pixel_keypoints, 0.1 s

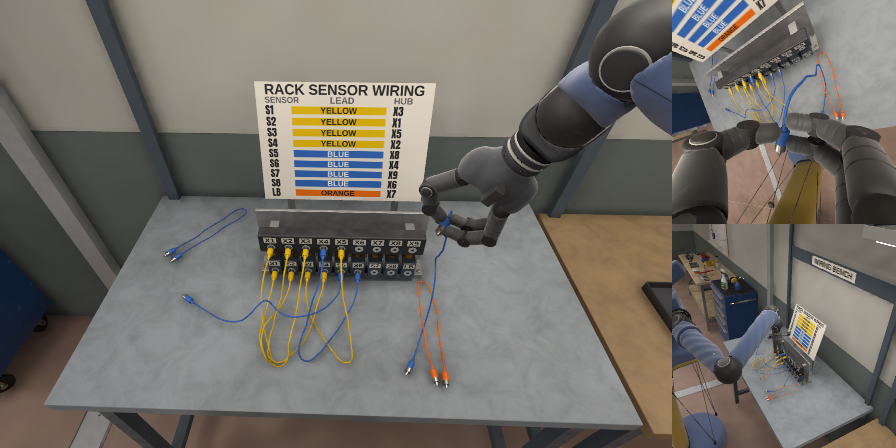R 187 0 641, -34 49 80, 82 57 0, 5, tips 0 -15 158, 15 11 160, -15 13 160. Base. Camera 853, 0 -72 -70

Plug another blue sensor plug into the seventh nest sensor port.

R682393418615445430623457435t500513492i500489494m500488494 B500500500
